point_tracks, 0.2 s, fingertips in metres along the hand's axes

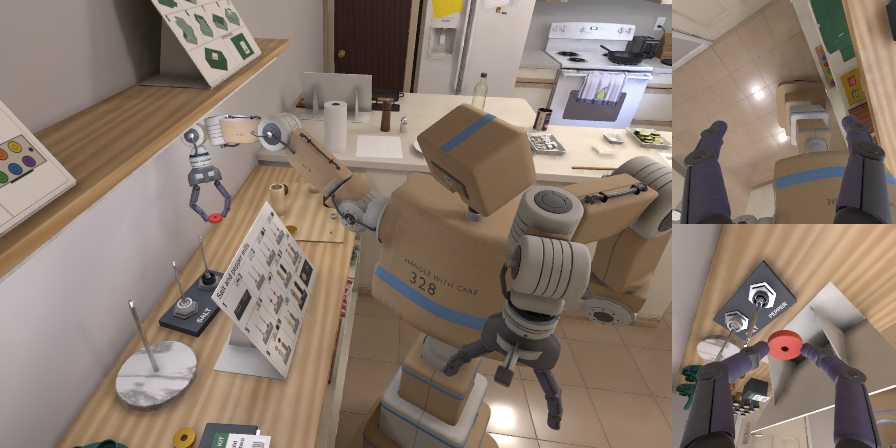R -361 -27 1202, 15 94 29, 89 -26 37, 34, tips 0 -25 146, 0 26 146. L 236 243 584, 0 83 56, -83 -31 46, 126, tips 0 75 146, 0 -74 147. Base. Camera 902, 1 -83 -56
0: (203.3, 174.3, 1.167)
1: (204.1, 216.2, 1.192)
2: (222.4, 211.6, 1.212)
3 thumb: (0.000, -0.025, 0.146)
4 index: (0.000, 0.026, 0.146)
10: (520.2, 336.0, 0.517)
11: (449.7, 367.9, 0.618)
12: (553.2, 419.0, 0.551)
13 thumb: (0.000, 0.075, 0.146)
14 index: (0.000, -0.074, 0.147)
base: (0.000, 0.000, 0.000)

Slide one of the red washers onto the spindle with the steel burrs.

0: (191.5, 181.9, 1.131)
1: (194.3, 224.5, 1.157)
2: (208.3, 221.2, 1.172)
3 thumb: (0.000, -0.016, 0.143)
4 index: (0.000, 0.013, 0.143)
10: (520.3, 336.1, 0.517)
11: (449.8, 367.8, 0.618)
12: (553.3, 419.0, 0.551)
